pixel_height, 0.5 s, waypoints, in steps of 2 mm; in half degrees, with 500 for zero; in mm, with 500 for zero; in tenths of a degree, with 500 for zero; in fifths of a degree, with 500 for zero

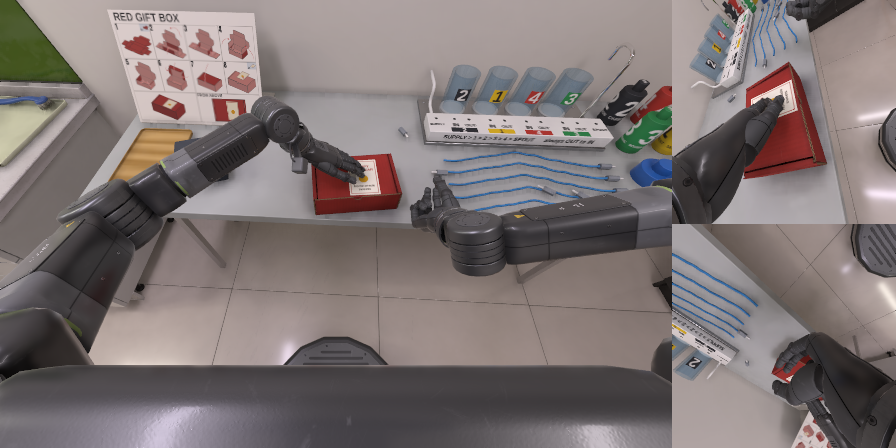R 207 443 364, 0 4 100, 0 100 -4, 18, tips 15 30 124, 24 63 125, 6 63 125, -10 40 66, -22 39 59. L -31 528 441, -10 99 -4, -93 -11 -34, 30, tips 55 -104 74, 27 -143 96, 5 -154 101, -18 -146 96, -40 -124 85. Base. Head 0 58. Camera 1454, 0 85 53, 100 0 0

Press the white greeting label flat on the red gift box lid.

R434187505500500500499t500500500i500500500m500500500r500500500l500500500 L324183473499500501499t500500500i500500500m499501502r501502501l500499499 B500500500
